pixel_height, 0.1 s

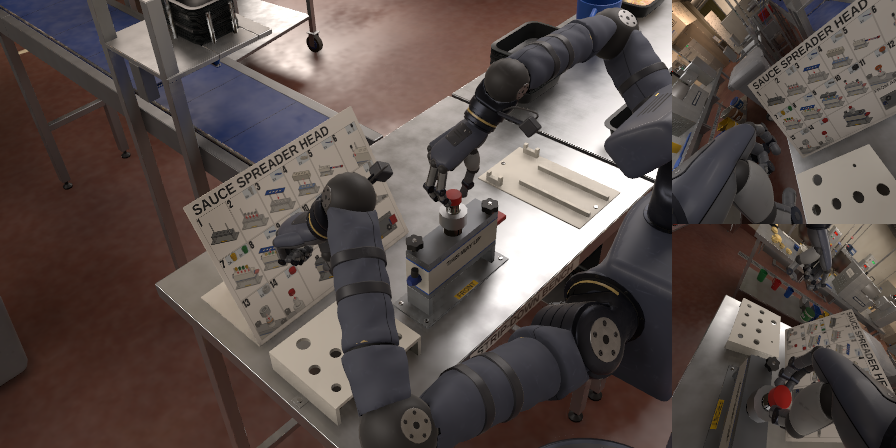R 136 842 1023, -1 100 1, -92 0 -39, 22, tips 15 28 124, 24 64 125, 6 66 126, -10 43 56, -22 42 51. L -112 822 845, 0 100 0, 79 0 -61, 29, tips 16 -16 107, 16 -78 108, 6 -43 74, -10 -40 66, -22 -39 60. Base. Camera 1070, -6 66 75, 100 9 0

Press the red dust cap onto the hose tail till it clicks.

R452196223500500500485t503533487i497485494m499482491r500500500l501499501 L312264248500500500501t500501500i500500500m499499500r500500500l500500499 B500500500
